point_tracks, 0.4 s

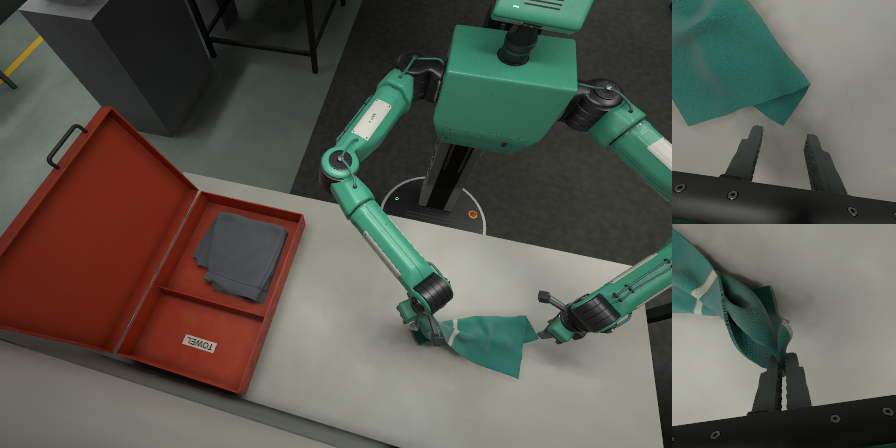R 215 247 942, 2 45 89, -93 35 -15, 6. L 616 305 998, 2 45 89, 76 -59 29, 43. Base. Camera 1944, -4 -45 -89
0: (422.2, 302.4, 0.835)
1: (417.6, 311.1, 0.944)
2: (409.1, 314.7, 0.940)
10: (571.4, 319.5, 0.891)
11: (552.9, 320.7, 1.007)
12: (540.3, 335.3, 0.989)
base: (0.000, 0.000, 0.000)

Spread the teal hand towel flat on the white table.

0: (422.2, 302.3, 0.835)
1: (417.4, 311.1, 0.944)
2: (409.4, 314.6, 0.940)
10: (567.9, 322.9, 0.904)
11: (552.8, 325.9, 1.016)
12: (536.9, 334.9, 1.007)
